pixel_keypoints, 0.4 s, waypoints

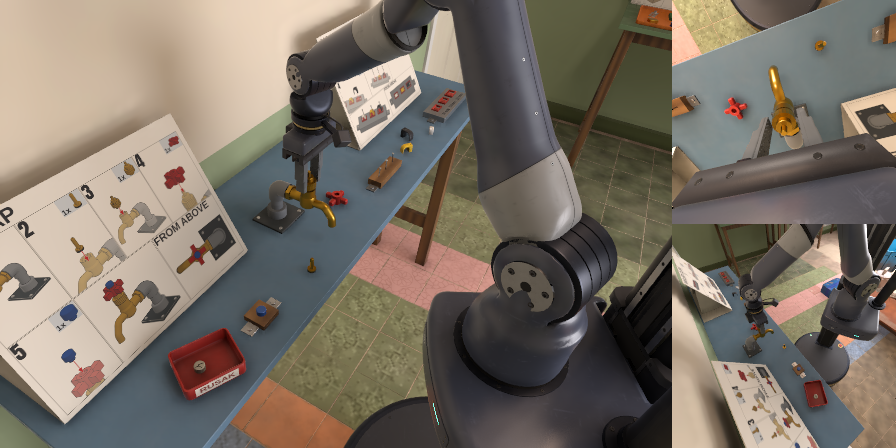R -54 -87 929, -6 75 66, -52 54 -66, 38. Camera 686, 6 -75 -66

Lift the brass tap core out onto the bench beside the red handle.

R473354499475429486469437513
